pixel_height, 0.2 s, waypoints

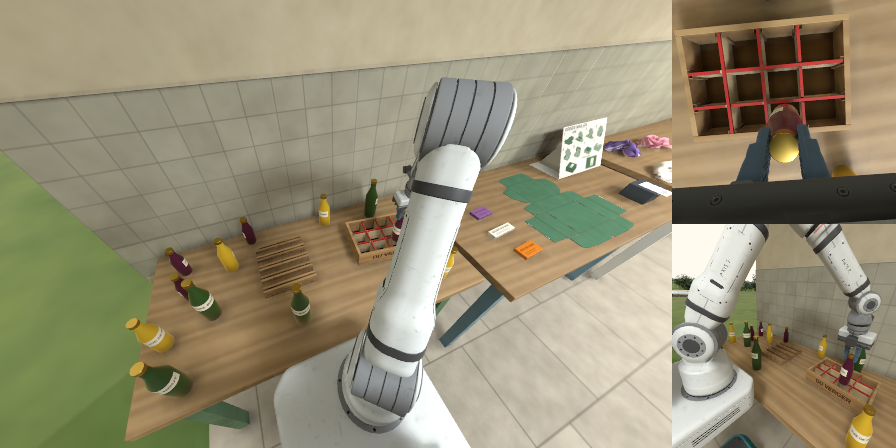R 246 561 603, -5 98 19, 97 0 26, 24. Base. Camera 769, 0 71 71, 100 0 0

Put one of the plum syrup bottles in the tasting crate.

R400220182500500500476 B500500499
